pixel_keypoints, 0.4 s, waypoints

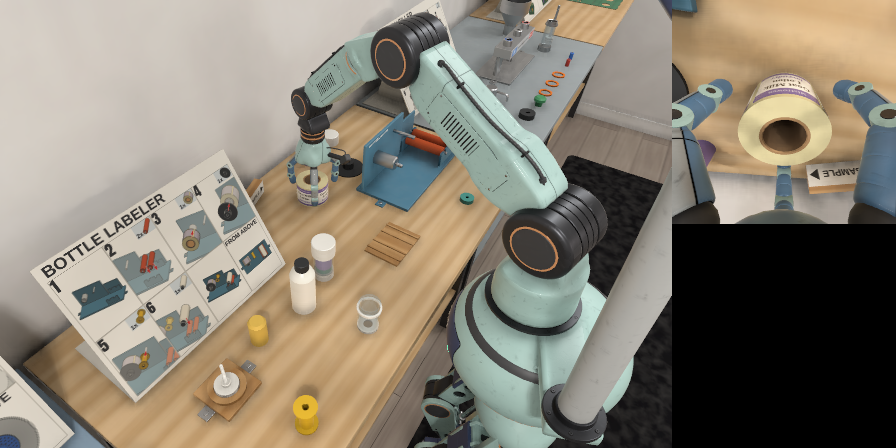R -59 -102 1275, -1 72 69, -83 38 -41, 109, tips 0 -64 147, 53 31 147, -54 31 147. Base. Camera 844, 1 -73 -69

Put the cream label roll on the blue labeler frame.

R476385500493432496460451504t500514500i488494500m512493500
